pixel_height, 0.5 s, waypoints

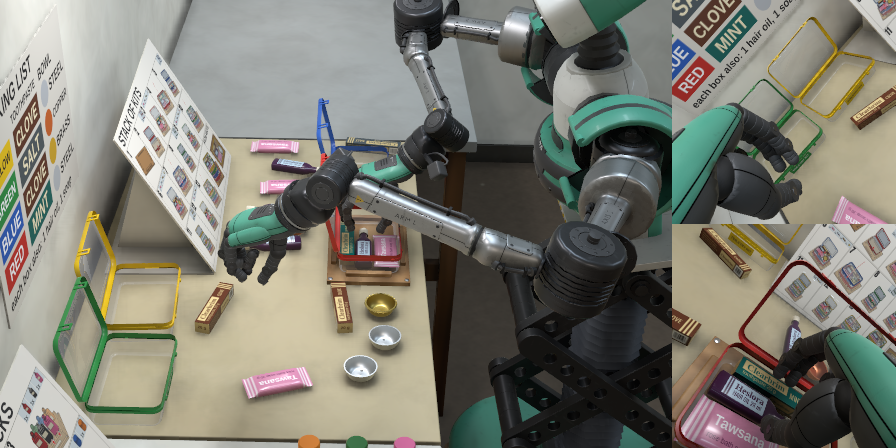R 66 1006 1585, -14 99 -1, -99 -14 -1, 37, tips 15 21 125, 24 73 125, 6 73 125, -10 40 65, -22 39 58. L -105 871 1239, -8 100 4, 94 9 -33, 13, tips 15 -33 124, 24 -60 125, 6 -61 125, -10 -40 66, -21 -39 60. Base. Camera 1075, 1 54 84, 100 -1 0

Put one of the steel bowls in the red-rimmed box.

R377163181500492498499t500501500i500499500m500500500r500500500l501500501 L312283150497556497501t500501500i500499500m500501500r500500500l501500500 B500500500
